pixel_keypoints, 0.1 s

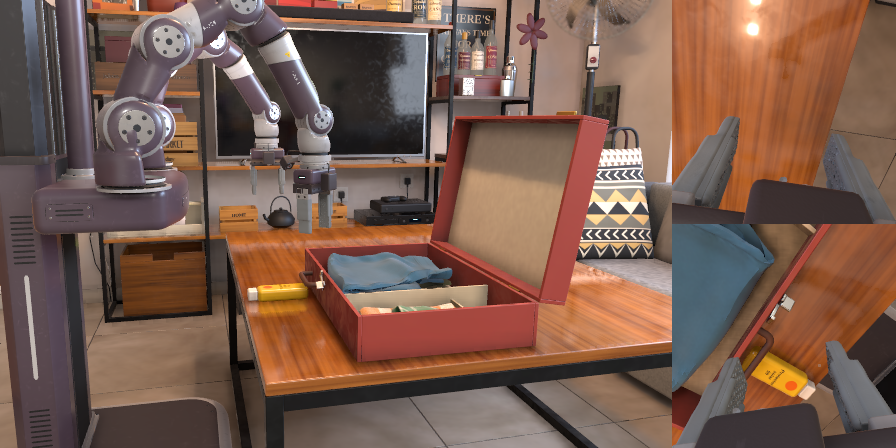R -45 2 1231, 0 98 18, -53 16 -83, 66. L -202 -101 1682, 0 98 18, -98 4 -22, 70. Base. Camera 423, 0 -98 -18

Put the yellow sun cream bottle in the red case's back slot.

R470425517478501518461512514 L431387500 B500500500
